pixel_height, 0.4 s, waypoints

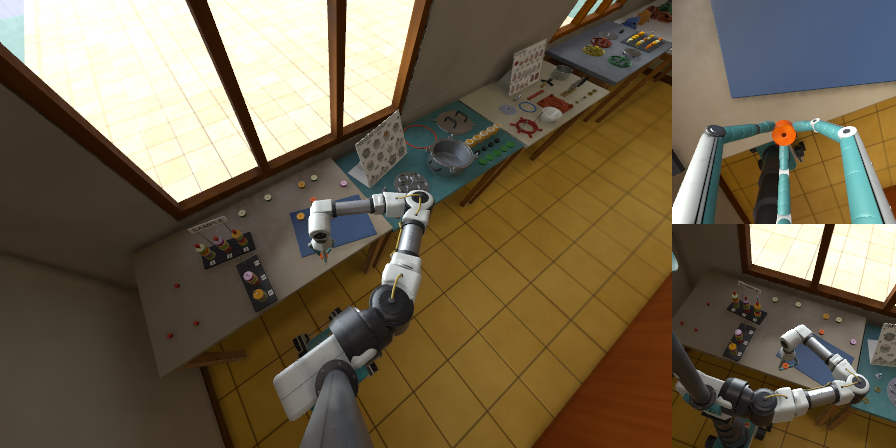R -61 1004 377, 0 100 0, 95 0 -30, 30, tips 0 -21 199, 18 11 199, -19 11 199. Base. Camera 1093, 0 88 48, 100 0 0

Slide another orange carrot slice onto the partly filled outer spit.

R301264123499509501485t500510498i487492496m513491496 B500500500
